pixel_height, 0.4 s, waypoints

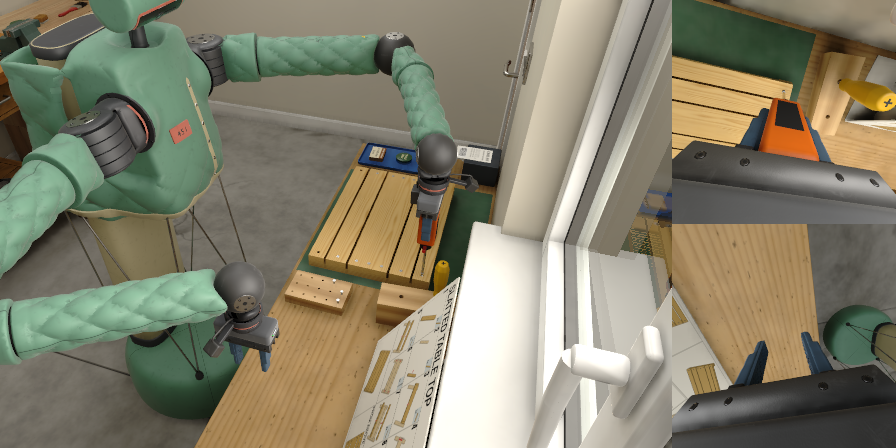R -166 877 635, 0 100 0, -95 0 31, 48. L 218 816 963, 2 100 0, -32 0 -95, 42. Base. Camera 1009, 0 64 77, 100 0 0

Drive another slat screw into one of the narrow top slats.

R251360132 L426232181500500500490 B500500500
